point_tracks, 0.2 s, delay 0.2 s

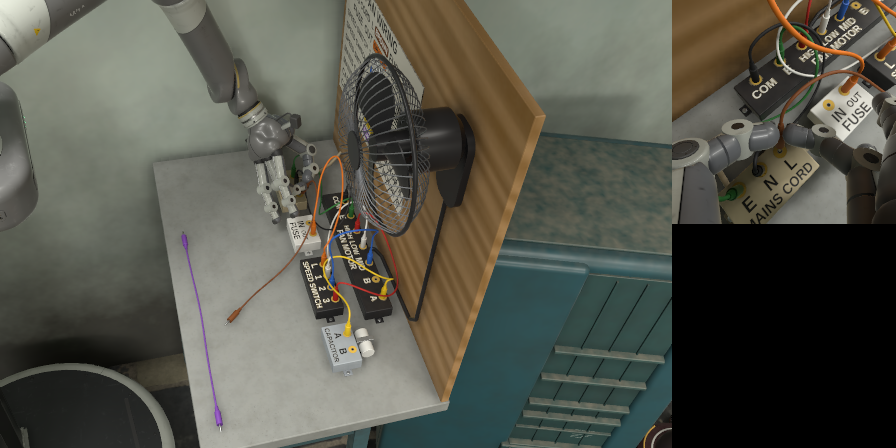R -65 -83 1645, 57 76 30, -49 61 -62, 2, tips 0 -17 159, 30 94 177, 0 9 162, -30 94 177. Base. Camera 1211, 7 -68 -73
0: (271.8, 140.5, 1.608)
1: (307.4, 181.7, 1.652)
2: (302.1, 187.8, 1.638)
3: (0.000, -0.017, 0.159)
4: (0.030, 0.094, 0.177)
5: (0.000, 0.009, 0.162)
6: (-0.030, 0.094, 0.177)
base: (0.000, 0.000, 0.000)

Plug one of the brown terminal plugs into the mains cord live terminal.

0: (271.0, 140.4, 1.608)
1: (304.2, 182.8, 1.656)
2: (299.5, 188.1, 1.644)
3: (0.000, -0.006, 0.153)
5: (0.000, -0.008, 0.151)
